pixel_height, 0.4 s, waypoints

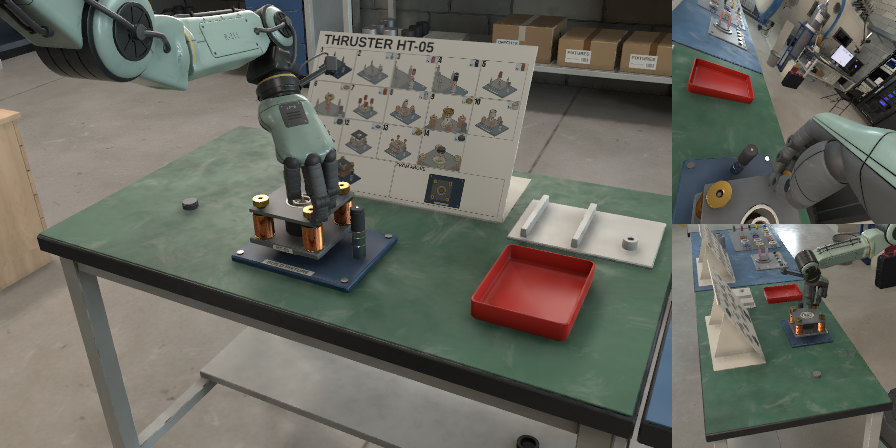R -53 456 910, 2 100 0, 35 0 -94, 5, tips 27 46 146, 30 62 147, 10 80 151, -13 52 68. Base. Camera 565, -2 47 88, 100 5 0

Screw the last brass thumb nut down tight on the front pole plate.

R311206108500536502495t496518494i499496499m498480492r500500500 B500500500
